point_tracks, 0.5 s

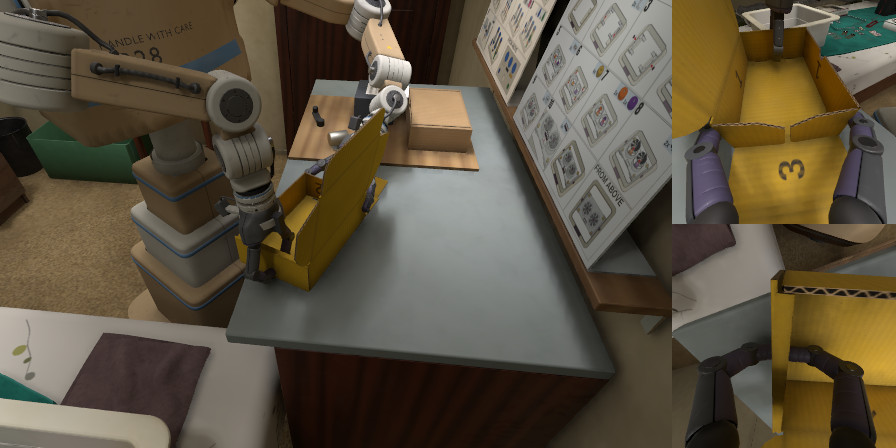R -104 84 693, 11 79 60, 47 -57 67, 5, tips 0 -13 130, 0 9 126. L -3 -63 808, -50 84 -23, -83 -38 41, 126, tips 0 81 143, 0 -77 145. Base. Camera 535, 1 -74 -67
0: (260.2, 216.1, 0.621)
1: (271.5, 275.8, 0.684)
2: (279.4, 266.6, 0.701)
3: (0.000, -0.013, 0.130)
4: (0.000, 0.009, 0.126)
10: (361.7, 145.8, 0.836)
11: (305.0, 180.1, 0.838)
12: (364.0, 205.0, 0.778)
13: (0.000, 0.081, 0.143)
14: (0.000, -0.077, 0.145)
base: (0.000, 0.000, 0.000)

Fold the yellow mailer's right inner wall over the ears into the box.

0: (260.7, 216.8, 0.625)
1: (270.8, 277.2, 0.686)
2: (280.8, 265.4, 0.708)
3: (0.000, -0.018, 0.130)
4: (0.000, 0.012, 0.126)
10: (361.0, 146.5, 0.836)
11: (304.5, 181.4, 0.837)
12: (364.1, 205.7, 0.777)
13: (0.000, 0.057, 0.151)
14: (0.000, -0.052, 0.152)
